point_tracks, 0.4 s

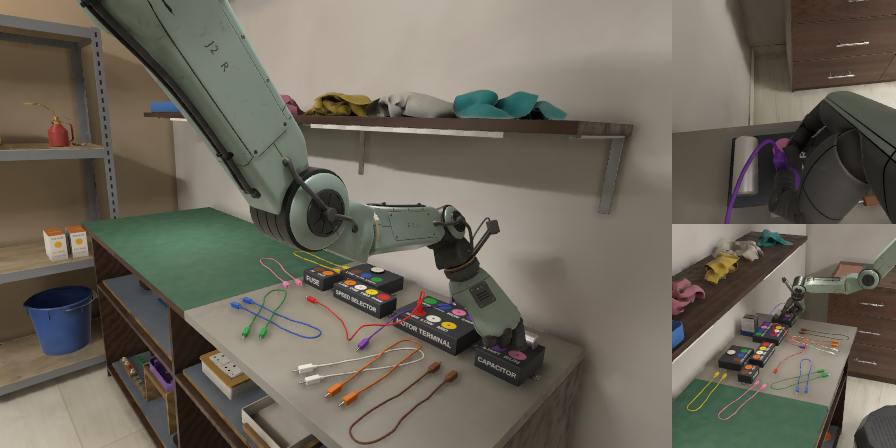R 330 221 807, 35 67 66, 32 57 -76, 0, tips 21 44 128, 24 70 130, 8 54 76, -13 52 67. Base. Camera 468, 3 -97 -25
0: (495.5, 301.2, 0.729)
1: (497.6, 330.2, 0.815)
2: (503.9, 338.0, 0.800)
3: (0.021, 0.044, 0.128)
4: (0.024, 0.070, 0.130)
5: (0.008, 0.054, 0.076)
6: (-0.013, 0.052, 0.067)
base: (0.000, 0.000, 0.000)

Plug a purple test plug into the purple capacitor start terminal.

0: (485.8, 306.0, 0.734)
1: (494.9, 333.0, 0.817)
2: (503.3, 338.8, 0.802)
3: (0.023, 0.057, 0.121)
4: (0.027, 0.057, 0.122)
